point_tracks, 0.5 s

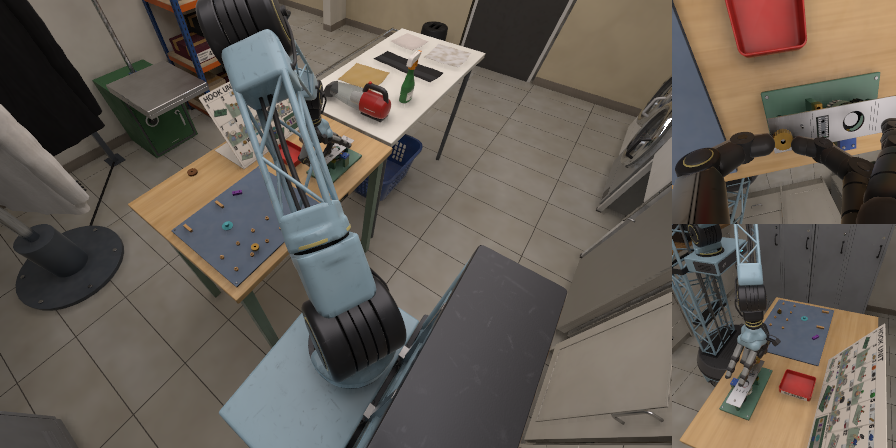R -64 -248 1152, 8 54 84, 76 -57 30, 19, tips 0 -23 158, 30 123 159, 0 19 160, -30 124 158. Base. Camera 862, 0 -59 -81
0: (314.2, 133.9, 1.051)
1: (314.4, 161.0, 1.146)
2: (322.3, 155.9, 1.158)
3: (0.000, -0.023, 0.158)
4: (0.030, 0.123, 0.159)
5: (0.000, 0.019, 0.160)
6: (-0.030, 0.124, 0.158)
base: (0.000, 0.000, 0.000)

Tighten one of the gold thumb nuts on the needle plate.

0: (313.4, 132.6, 1.056)
1: (315.6, 158.8, 1.153)
2: (321.5, 158.7, 1.150)
3: (0.000, -0.019, 0.156)
4: (0.030, 0.115, 0.164)
5: (0.000, 0.012, 0.157)
6: (-0.030, 0.116, 0.164)
